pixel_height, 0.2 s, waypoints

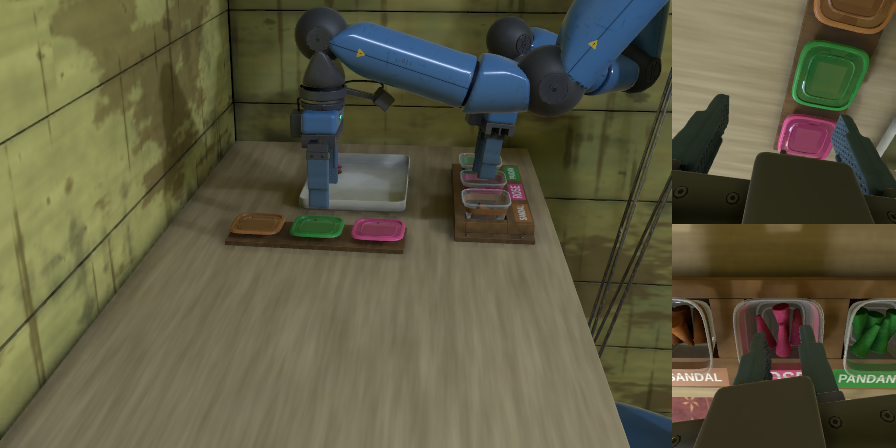R 255 455 1365, -13 99 -1, -7 0 100, 28. L -21 413 1159, 0 100 0, 12 0 99, 94. Base. Camera 520, 0 38 93, 100 1 0

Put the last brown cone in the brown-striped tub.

R467154085501497498505 L323186107 B500500500
